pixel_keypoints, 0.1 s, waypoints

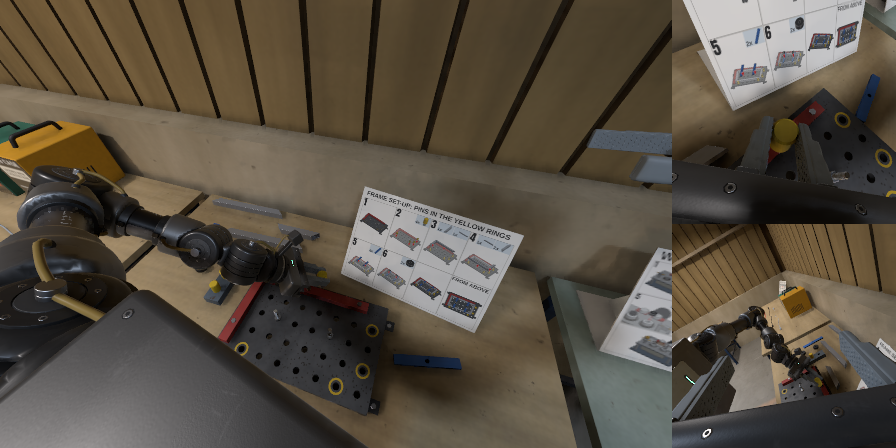R 291 -73 256, -90 -23 38, 44 -46 77, 110. L -35 133 646, 72 27 64, 32 68 -66, 24. Base. Camera 727, 0 -70 -72

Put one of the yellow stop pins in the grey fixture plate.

R911418502 L465575476507600472505589449
